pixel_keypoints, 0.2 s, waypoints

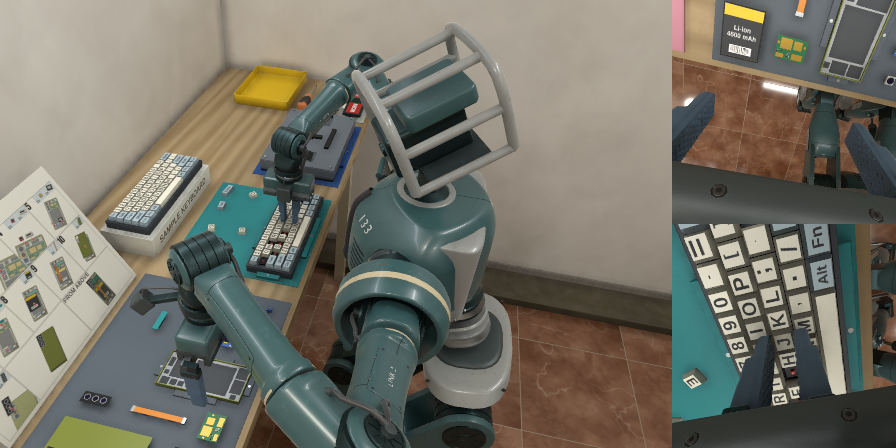R -113 -17 1338, -4 77 64, 97 18 -15, 18. L -177 206 812, -4 77 64, 22 -61 76, 110. Base. Camera 887, 4 -77 -64

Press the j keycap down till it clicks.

R452426499449486498456488500 B500500500
